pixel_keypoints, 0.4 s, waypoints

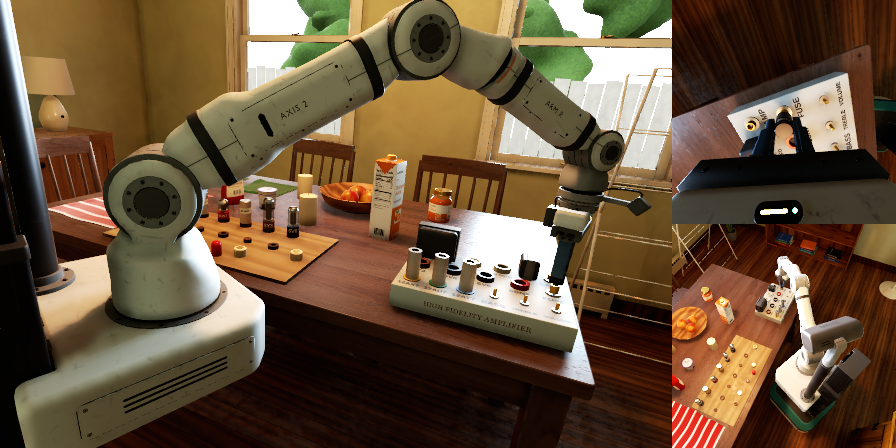R 423 84 746, -6 94 33, -62 22 -75, 24. Base. Camera 400, 6 -94 -32

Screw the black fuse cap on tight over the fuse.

R736486506721573494718578517 B500500500
